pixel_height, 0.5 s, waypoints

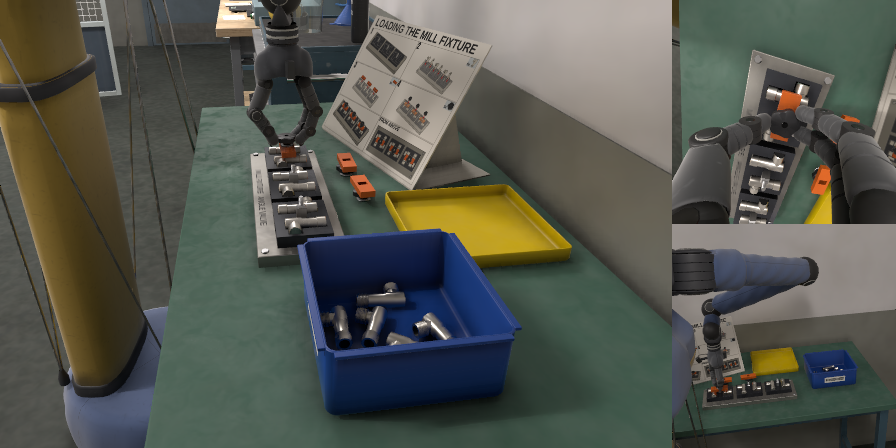R -98 369 1061, 0 100 1, 93 0 37, 29, tips 0 -27 176, 15 24 177, -15 24 177. Base. Camera 456, 0 47 88, 100 0 0

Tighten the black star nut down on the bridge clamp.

R286133087500486500510t500496499i500505500m500506500
